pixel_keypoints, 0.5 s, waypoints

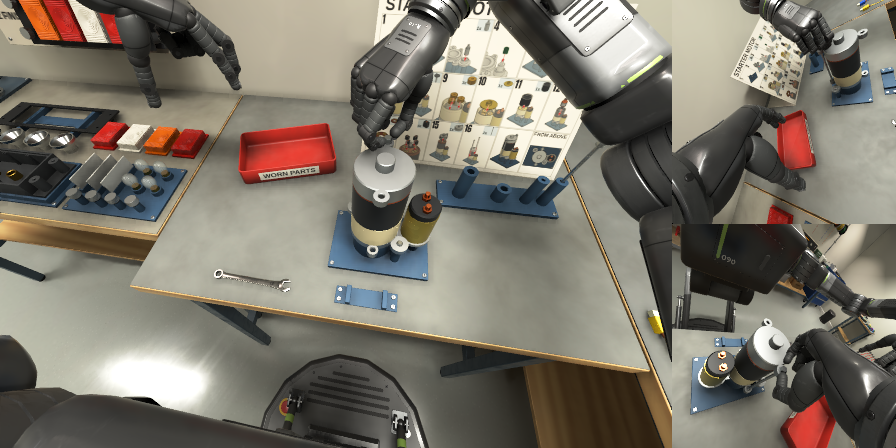R 67 -111 365, -7 61 79, -73 51 -46, 7, tips 17 31 106, 18 63 108, 7 43 74, -10 41 65, -22 40 58. L -197 -189 368, 3 54 84, -91 37 -20, 94, tips 15 8 124, 24 -101 125, 6 -102 125, -10 -41 66, -21 -39 59. Base. Camera 1266, -2 -54 -84

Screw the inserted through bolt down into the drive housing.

R570229503551375497543383503t500505500i501493500m500500499r500499501l501499501 L302132503t500500500i500501500m500500500r500500500l500500500 B500500500
